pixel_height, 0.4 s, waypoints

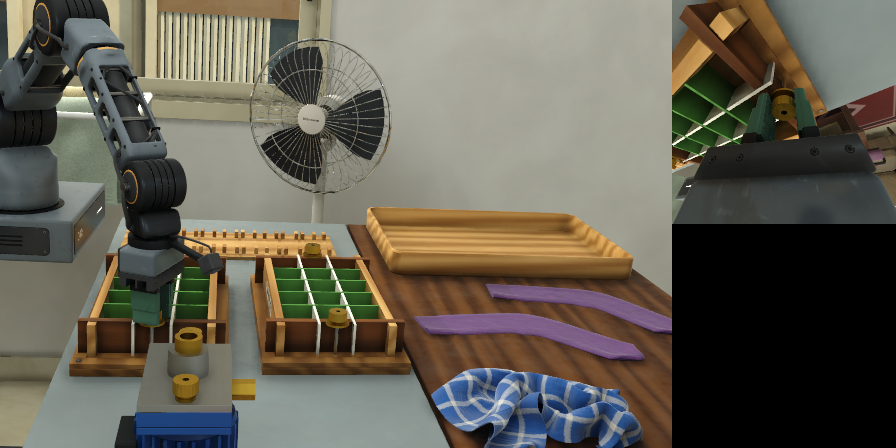R -234 474 1158, 0 100 0, -29 0 -96, 26. Base. Camera 563, 2 27 96, 100 -7 0

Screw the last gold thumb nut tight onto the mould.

R151310090500604500492 B500500500
